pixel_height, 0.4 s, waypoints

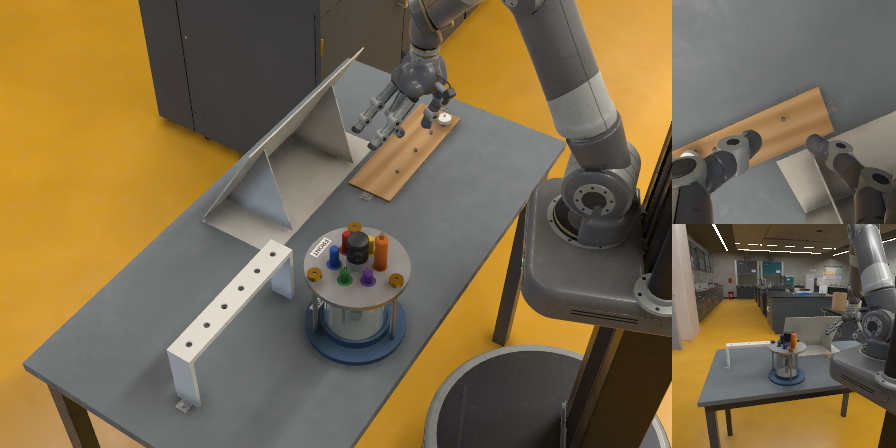R 170 1262 1489, -6 100 -4, -86 -7 -50, 45, tips 0 -35 175, 30 122 159, 0 33 178, -30 124 157. Base. Camera 1431, 0 73 69, 100 0 0

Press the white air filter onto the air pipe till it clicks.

R432108108502535500499t500500500i500503497m500500500r500500500 B500500500
